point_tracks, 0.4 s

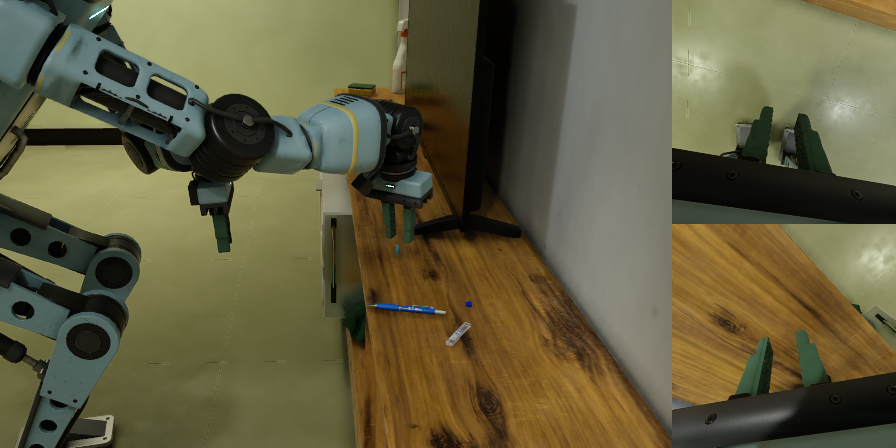R 114 16 1204, 9 86 51, -83 -21 51, 26. L -195 30 1181, 7 91 40, 6 40 -92, 24. Camera 546, 0 -92 -39
0: (396.0, 171.9, 1.143)
1: (410.5, 234.9, 1.192)
2: (387.8, 229.2, 1.216)
10: (213.6, 175.8, 1.133)
11: (222.5, 245.6, 1.161)
12: (224.7, 235.0, 1.201)

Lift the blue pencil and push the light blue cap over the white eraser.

0: (408.2, 179.0, 1.094)
1: (418.1, 242.1, 1.154)
2: (391.4, 243.0, 1.151)
10: (263.8, 157.6, 1.152)
11: (278.5, 226.3, 1.176)
12: (282.9, 216.5, 1.216)
